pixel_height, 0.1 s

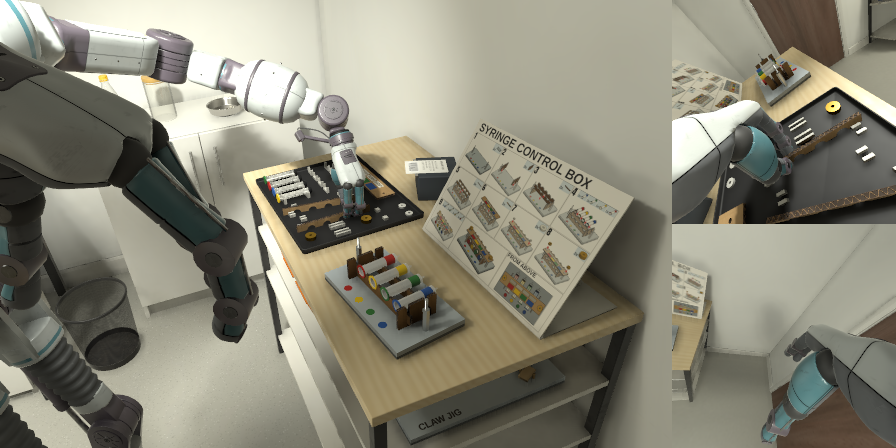R -145 195 241, 0 100 0, 99 0 -14, 119, tips 21 -14 152, 30 130 154, 6 130 155. L -15 700 1145, 0 100 0, -40 0 92, 2, tips 22 -45 153, 34 -68 154, 9 -67 154. Base. Camera 729, -4 54 84, 100 7 0

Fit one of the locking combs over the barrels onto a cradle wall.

R122289534 L348208030500500500498t501492498i499505498m499505498 B500500500
